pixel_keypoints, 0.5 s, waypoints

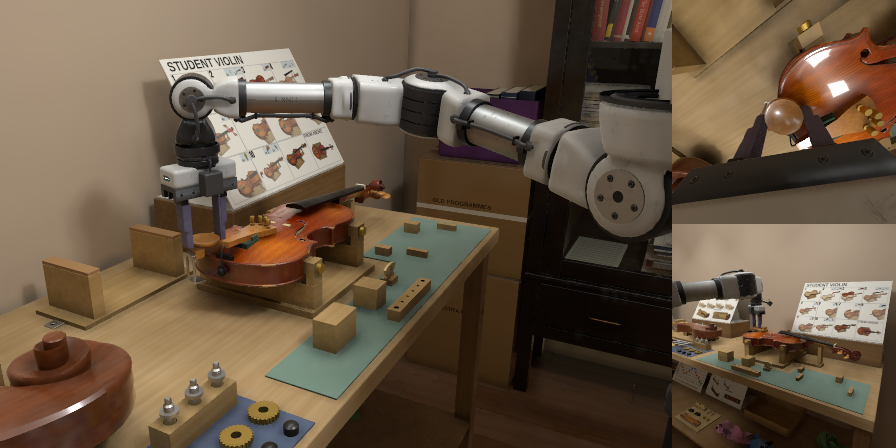R -215 19 994, 0 94 33, 73 -23 64, 49. Base. Camera 464, 0 -95 -33

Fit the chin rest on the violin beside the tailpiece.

R372406512362519515393505509
